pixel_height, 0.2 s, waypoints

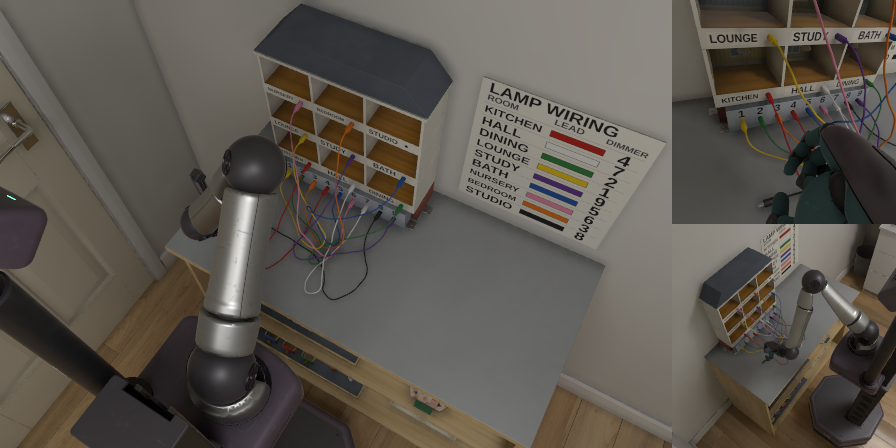R -275 1217 807, -17 87 47, 94 0 35, 10, tips 17 29 107, 18 64 108, 6 44 74, -10 40 66, -22 39 60. Base. Camera 1327, -4 85 52, 100 5 0

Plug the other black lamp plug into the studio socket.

R261223038500475500501t500500500i500501500m500500500r500500500l500500500 B500500500
